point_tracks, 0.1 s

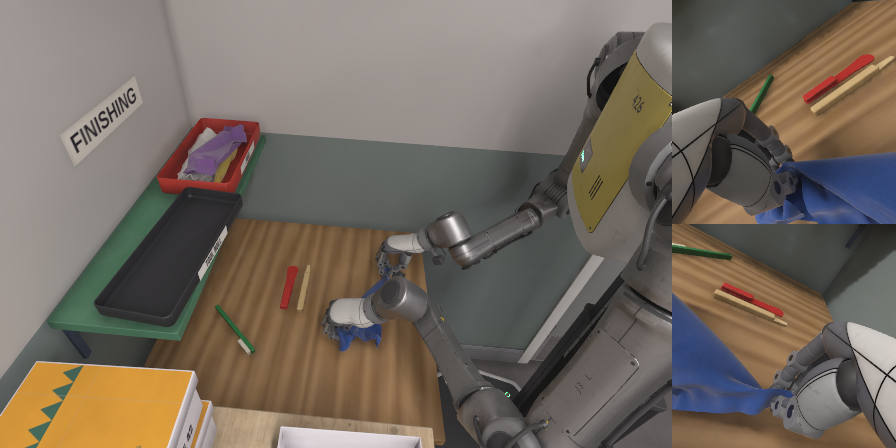R 149 138 1094, -18 77 61, -91 -36 19, 0, tips 19 49 131, 26 61 136, 7 60 135, -11 55 132. L 14 258 952, -9 68 73, 98 20 -6, 0, tips 19 -50 131, 24 -64 136, 6 -61 135, -12 -57 131. Base. Camera 885, 4 -75 -66
0: (399.1, 240.1, 1.020)
1: (390.7, 272.7, 1.092)
2: (384.1, 270.0, 1.096)
3: (0.019, 0.049, 0.131)
4: (0.026, 0.061, 0.136)
5: (0.007, 0.060, 0.135)
6: (-0.011, 0.055, 0.132)
10: (346.1, 301.4, 0.864)
11: (344.8, 328.0, 0.951)
12: (336.9, 326.3, 0.952)
13: (0.019, -0.050, 0.131)
14: (0.024, -0.064, 0.136)
15: (0.006, -0.061, 0.135)
16: (-0.012, -0.057, 0.131)
base: (0.000, 0.000, 0.000)

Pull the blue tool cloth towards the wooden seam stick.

0: (398.8, 242.7, 1.027)
1: (390.4, 275.0, 1.098)
2: (383.8, 272.3, 1.102)
3: (0.020, 0.067, 0.122)
4: (0.022, 0.045, 0.129)
5: (0.006, 0.052, 0.131)
10: (346.4, 304.6, 0.873)
11: (345.0, 330.7, 0.960)
12: (337.2, 329.0, 0.961)
13: (0.020, -0.067, 0.123)
14: (0.022, -0.047, 0.128)
15: (0.006, -0.054, 0.131)
16: (-0.012, -0.058, 0.131)
